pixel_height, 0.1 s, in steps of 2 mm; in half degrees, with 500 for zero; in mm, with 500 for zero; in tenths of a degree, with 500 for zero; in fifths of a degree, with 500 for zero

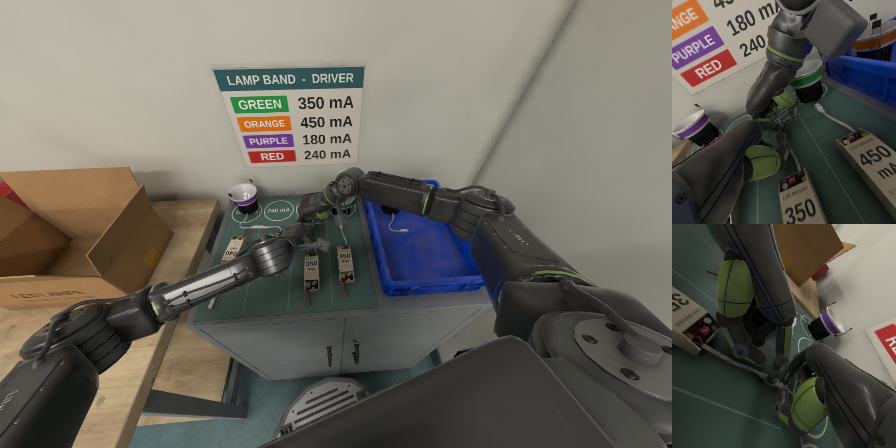R -78 544 482, -6 99 15, -100 -7 5, 0, tips 17 34 107, 19 54 109, 6 45 62, -10 43 56, -22 42 51. L -79 540 387, 23 95 19, 10 17 -98, 0, tips 33 -78 95, 29 -109 121, 5 -40 64, -10 -38 59, -22 -37 54. Base. Head -20 48. Camera 1445, 0 75 67, 100 0 0

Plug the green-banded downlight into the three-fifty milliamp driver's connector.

R311226449499500500500t504517489i504482487m500499501r500500499l500500500 L308252443491500502500t501500501i495521505m500500500r500500500l500500500 B500500500
